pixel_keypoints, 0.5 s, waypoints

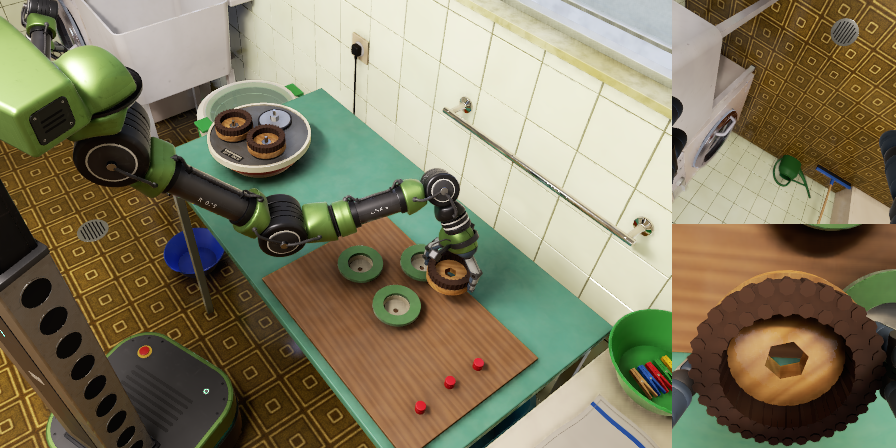R 268 112 1364, 0 68 73, -70 -52 49, 100, tips 0 -58 145, 12 60 147, -12 59 147. L -903 -497 1865, -11 26 96, -55 79 -28, 126, tips 0 75 145, 12 -74 147, -12 -74 147. Base. Camera 1981, 0 -68 -73

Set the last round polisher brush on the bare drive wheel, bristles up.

R554422570569489573534462559t500523500i500479501m500480501 L204236500202291500233242500 B500500500
